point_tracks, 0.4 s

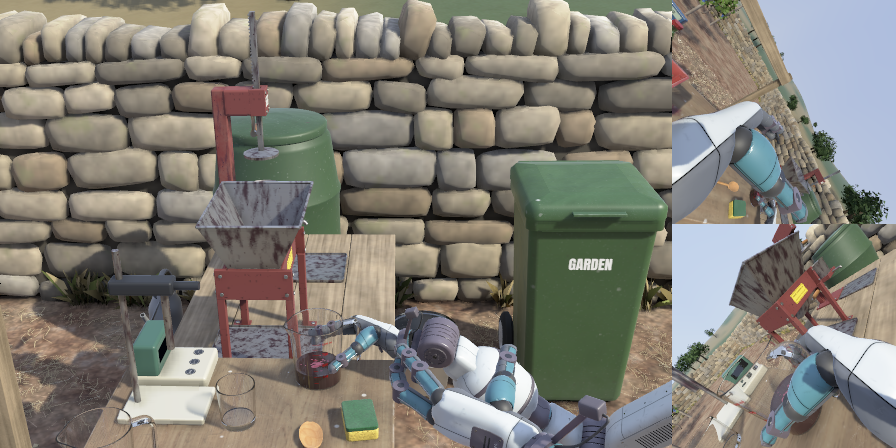R -23 279 1758, -91 38 -17, -32 -36 88, 119, tips 21 -14 152, 30 130 154, 6 130 155. L 160 178 1059, -4 -50 86, 100 -3 3, 119, tips 21 13 152, 30 -130 154, 6 -130 154. Camera 1012, -3 -92 -39
0: (373.2, 327.0, 1.778)
1: (334.3, 365.0, 1.697)
2: (315.3, 333.5, 1.819)
3: (0.021, -0.014, 0.152)
4: (0.030, 0.130, 0.154)
5: (0.006, 0.130, 0.155)
10: (471.5, 420.7, 0.956)
11: (506.3, 354.1, 1.061)
12: (402.8, 358.1, 1.057)
13: (0.021, 0.013, 0.152)
14: (0.030, -0.130, 0.154)
15: (0.006, -0.130, 0.154)

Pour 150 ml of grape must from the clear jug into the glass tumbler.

0: (368.2, 329.1, 1.776)
1: (328.9, 367.1, 1.695)
2: (310.3, 335.5, 1.817)
10: (471.7, 420.6, 0.956)
11: (506.5, 353.9, 1.061)
12: (403.0, 357.9, 1.057)
